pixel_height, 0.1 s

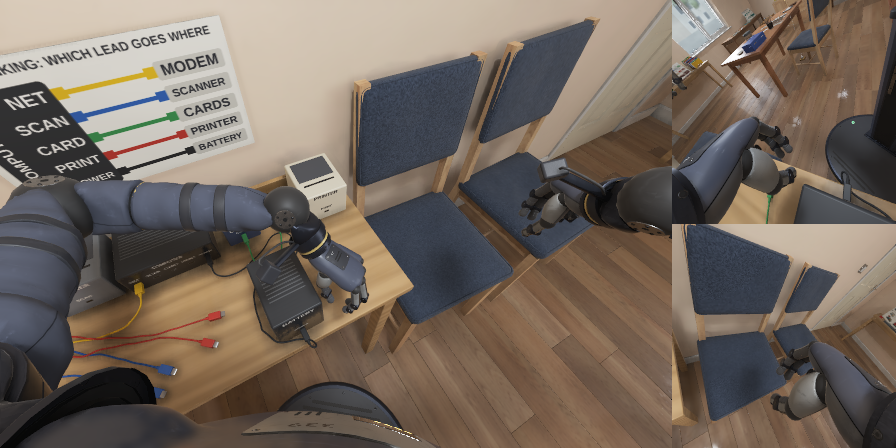R 355 427 311, -13 99 6, 41 0 91, 28, tips 15 25 125, 24 68 125, 6 69 125, -10 40 66, -21 39 59. L 6 544 204, -5 99 -14, -94 0 33, 20, tips 15 -29 124, 24 -64 125, 6 -64 126, -10 -40 66, -21 -39 60. Base. Head 9 54. Camera 685, 0 81 58, 100 0 0

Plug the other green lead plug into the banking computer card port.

R528220258500500500501t500500500m500501501r500500500l500500500 L342293134500471500501t500500500i500500500m500499500r500500500l500500500 B500500500 E500500
